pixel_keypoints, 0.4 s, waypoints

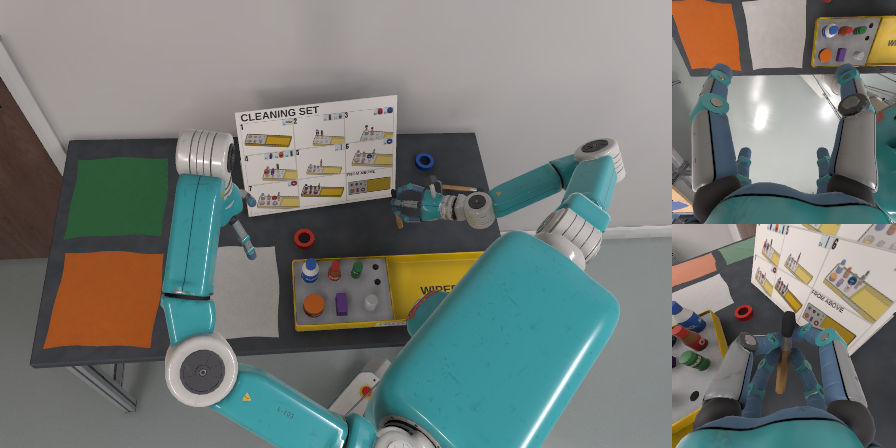R 157 -55 1453, -87 -11 47, 48 -1 88, 13, tips 0 -10 123, 19 0 123, 0 16 123, -14 0 123. L -198 7 970, -8 48 87, 66 -63 41, 126, tips 0 73 123, 73 0 123, 0 -73 123, -73 0 123. Base. Camera 2167, 8 -48 -87

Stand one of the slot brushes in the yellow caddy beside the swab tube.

R596515485547518454547515448t500516491i477502488m499474484r523503486 L377449500
